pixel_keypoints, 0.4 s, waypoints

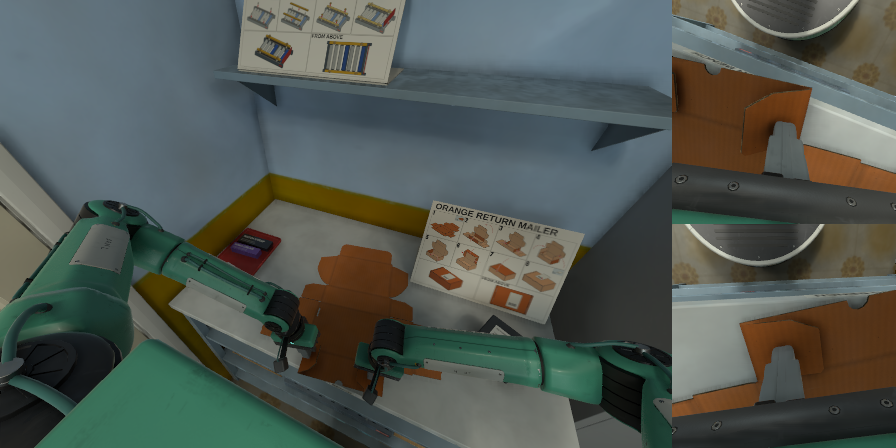R 95 401 673, -8 73 67, -96 -23 13, 0. L -81 354 694, 21 77 61, -95 0 32, 0. Base. Camera 766, 0 -75 -66

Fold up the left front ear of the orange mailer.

R544698504538725504531721504 L468668517471696521478699523 B500500500
